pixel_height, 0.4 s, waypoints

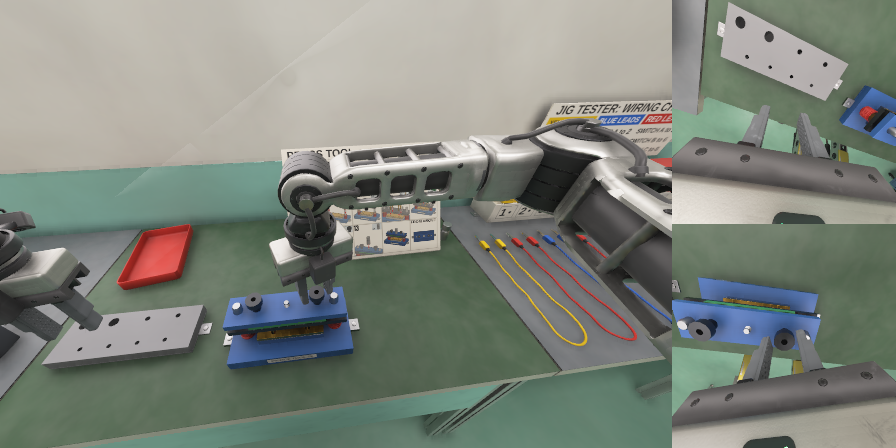R -34 340 240, 0 100 0, 89 0 46, 34. L -381 320 168, 0 100 0, 96 0 29, 39. Base. Camera 477, 0 62 78, 100 0 0

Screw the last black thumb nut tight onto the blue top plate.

R315290137500430500500 L070324157 B500500500
